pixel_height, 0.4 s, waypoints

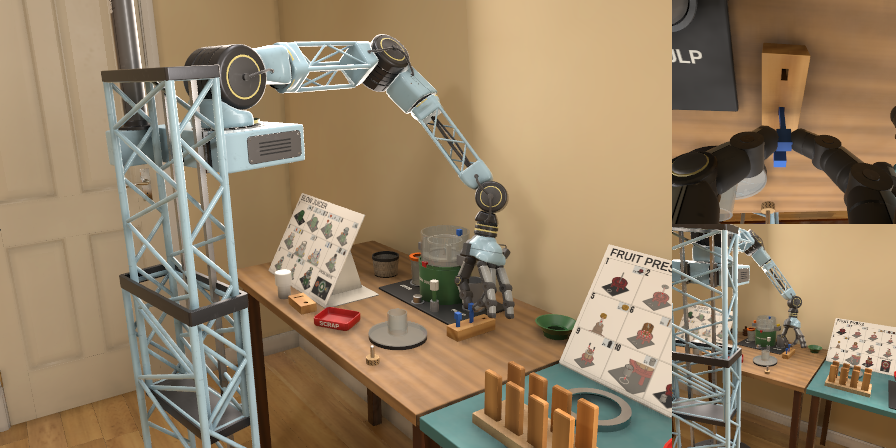R 329 621 1495, -21 96 -21, 52 -7 -85, 8, tips 0 -16 175, 30 99 174, 0 14 177, -30 97 175. Camera 707, -1 25 97, 100 5 0

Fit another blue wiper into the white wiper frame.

R469277144500489501492t500518492i500497502m500472486r500498501
